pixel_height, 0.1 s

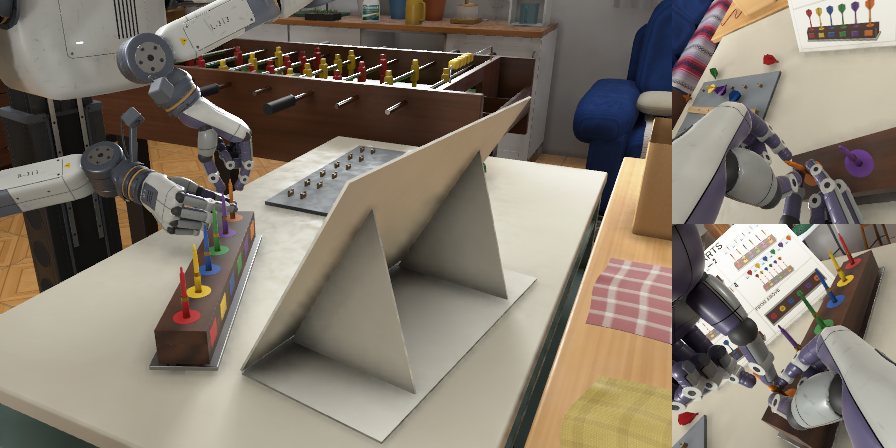R -173 375 944, 94 27 18, 19 0 -98, 0, tips 15 36 124, 16 55 125, 7 43 70, -10 41 62, -21 39 56. L -169 339 950, 1 100 0, -97 1 -25, 5, tips 15 -33 124, 16 -61 125, 7 -44 74, -10 -40 66, -22 -39 60. Base. Camera 448, 0 40 92, 100 0 0

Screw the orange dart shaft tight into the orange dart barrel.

R227205073500500500501t501510497i502490496m500500498r500500498l500500499 L229182109500500500499t501500500i500500500m500500500r500499499l500500500
